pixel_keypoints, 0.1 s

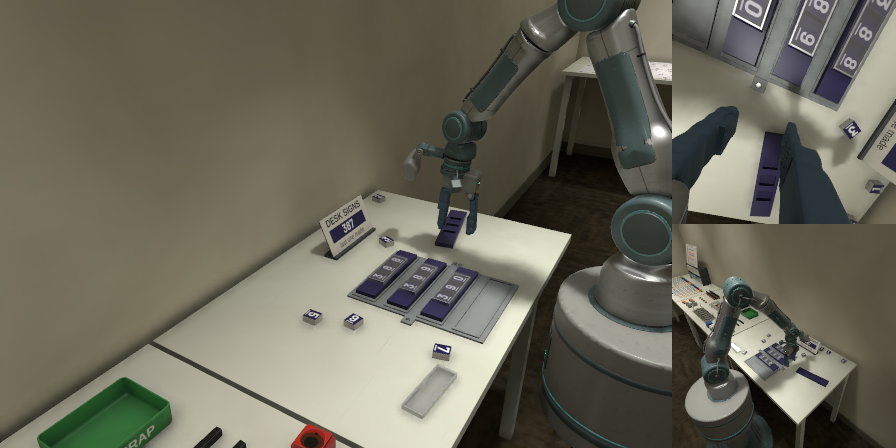R 269 -2 1341, -9 88 47, -89 -28 35, 56. Base. Camera 678, -1 -90 -44

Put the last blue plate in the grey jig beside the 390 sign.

R616420550621489549593478547 B500500500
